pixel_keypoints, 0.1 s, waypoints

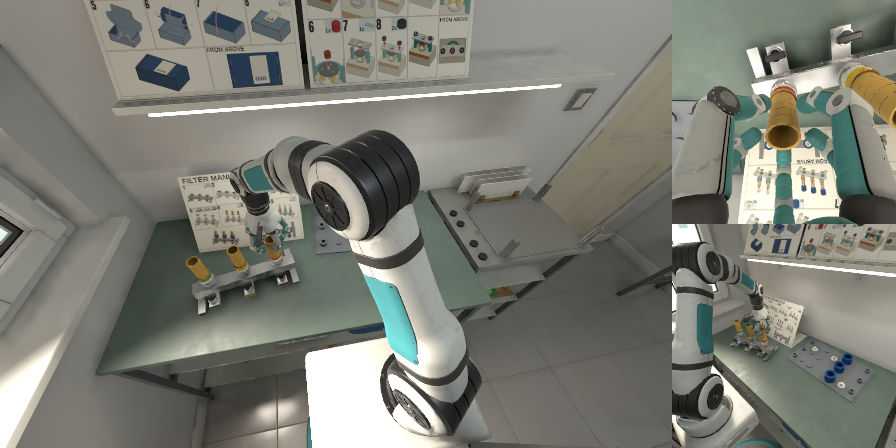R -213 55 783, 0 66 75, -69 -55 48, 53, tips 0 -34 147, 32 -10 146, 20 28 146, -20 28 147, -32 -11 147. Base. Camera 817, 0 -66 -75

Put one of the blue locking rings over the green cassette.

R425470458442524456426499469t500492500i508497500m505506500r495507500l492498500 B500500500
